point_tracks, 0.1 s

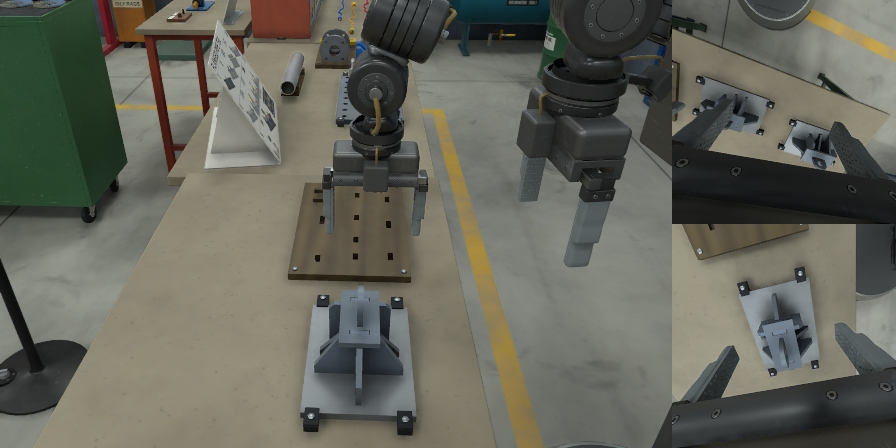R 53 1 815, 0 84 54, 100 2 -4, 110. L 218 -5 580, 0 84 54, 10 54 -84, 110. Camera 1482, 0 -84 -54
0: (375.1, 146.2, 0.750)
1: (326.4, 222.5, 0.817)
2: (418.0, 224.6, 0.812)
10: (576.9, 105.1, 0.515)
11: (579.5, 255.9, 0.525)
12: (526.2, 187.1, 0.634)

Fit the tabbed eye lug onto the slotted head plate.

done
